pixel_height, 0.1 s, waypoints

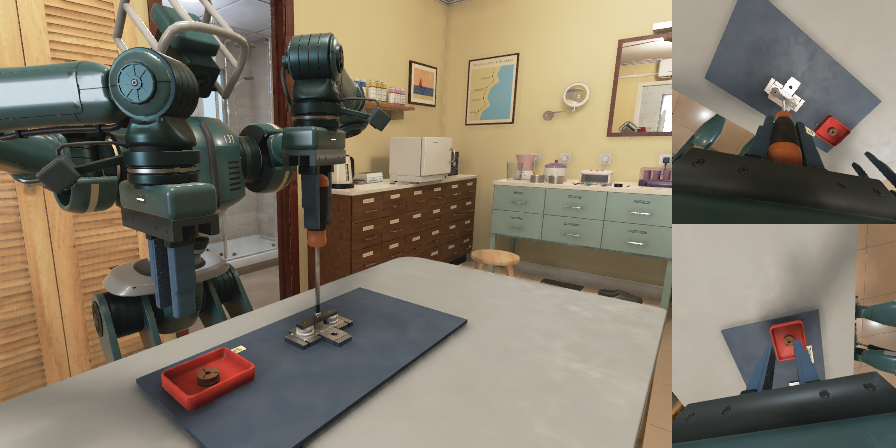R -167 155 389, 0 100 0, -75 0 67, 26. L -26 98 547, 0 100 -1, -35 -1 -94, 29. Base. Camera 279, 0 19 98, 100 0 0

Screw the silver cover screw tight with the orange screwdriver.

R174298124500502500500 L316220176501560499471 B500500500
